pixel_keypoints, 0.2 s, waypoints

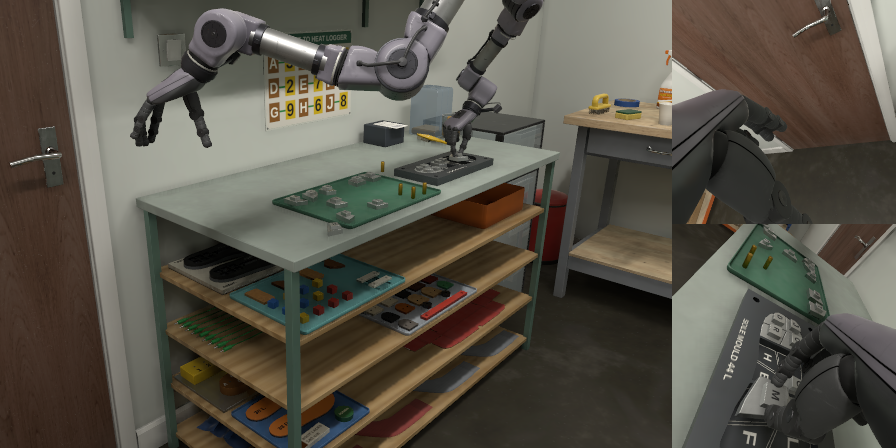R 396 -237 2008, -6 95 30, -83 12 -54, 8, tips 15 30 124, 22 62 125, 5 45 63, -12 43 56, -28 40 51. L -298 -158 1144, -1 94 35, 98 8 -19, 96, tips 15 12 123, 26 -105 124, 5 -106 125, -16 -106 122, -40 -102 103. Base. Camera 1389, 1 -94 -35

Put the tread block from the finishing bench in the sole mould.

R623339501621394500617394503t502509498i499491497m500500500r500500500l500500500 L336275500t500500500 B500500500
